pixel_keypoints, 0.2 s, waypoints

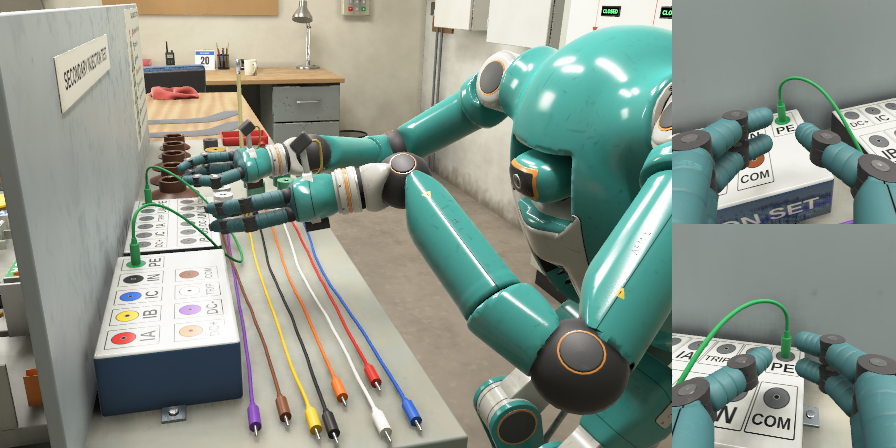R -263 -85 1076, -93 21 -30, -36 -43 83, 17, tips 0 -18 146, 12 16 147, -12 16 146. L -145 -13 769, -98 18 1, -2 -19 98, 17, tips 0 18 146, 12 -16 147, -12 -16 147. Base. Camera 1189, 1 -94 -34

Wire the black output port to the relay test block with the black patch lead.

R427391507367422509362412503t500499500i500500500m500500500 L498452441411494467401497459t500501500i500500500m500500500 B500500500
